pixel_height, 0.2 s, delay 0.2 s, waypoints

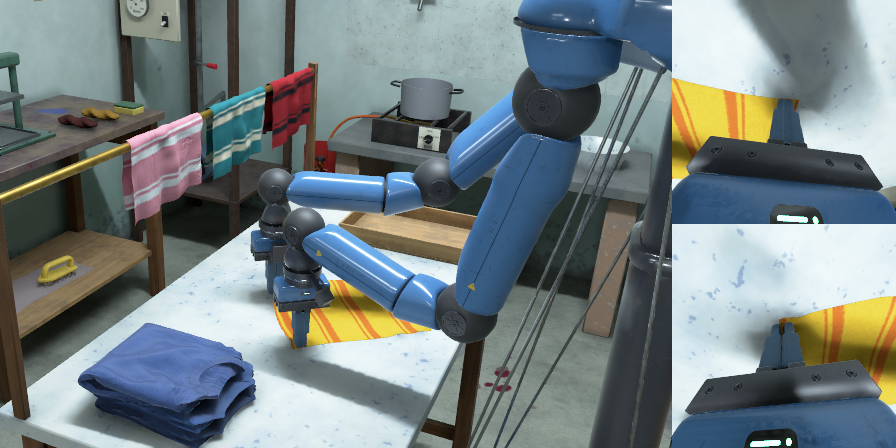R -96 746 1401, 0 100 0, 96 0 29, 5. L -33 745 1198, -1 100 0, -95 0 -30, 0. Base. Camera 759, 2 39 92, 100 -5 0

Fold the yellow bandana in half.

R275286010500500500502 L300337013499500500500 B500501500
